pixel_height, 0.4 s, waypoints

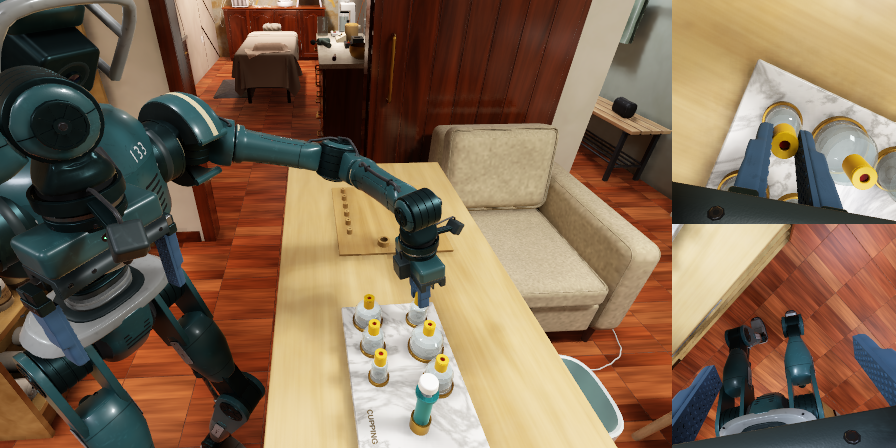R -215 306 286, 0 100 0, -48 0 -88, 110. L 167 548 547, 15 99 4, 28 0 -96, 20. Base. Camera 637, 0 57 82, 100 0 0

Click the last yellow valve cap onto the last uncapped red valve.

R129308331500500500500 L418300076501500498490 B500500500
